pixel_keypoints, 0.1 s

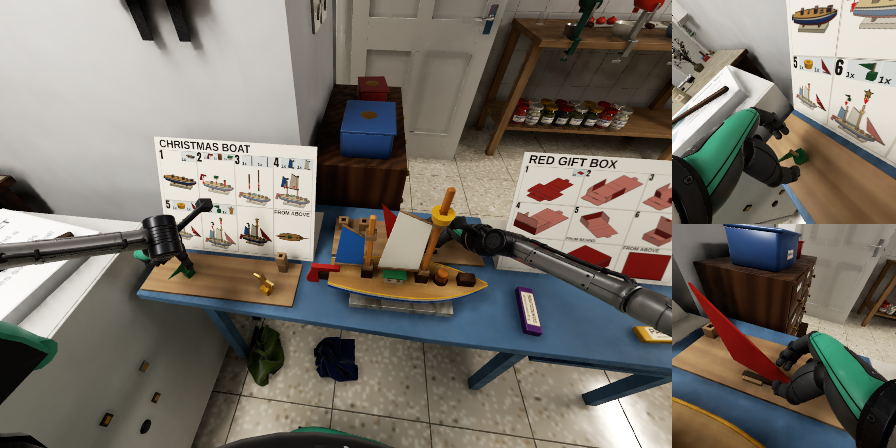R 228 42 743, -51 47 72, 10 -80 60, 21, tips 15 28 124, 23 64 125, 7 65 125, -10 41 66, -22 40 59. L -381 87 685, 1 60 80, 86 41 -31, 53, tips 15 -13 125, 23 -80 126, 6 -81 126, -10 -40 66, -21 -39 59. Base. Head 12 45. Camera 633, -1 -68 -73

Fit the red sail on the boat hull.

R621494512584534515584519508t500504500i500495500m500495500l500500500 L318509500t500500500i500500500m500500500r500500500l500499499 B500500500
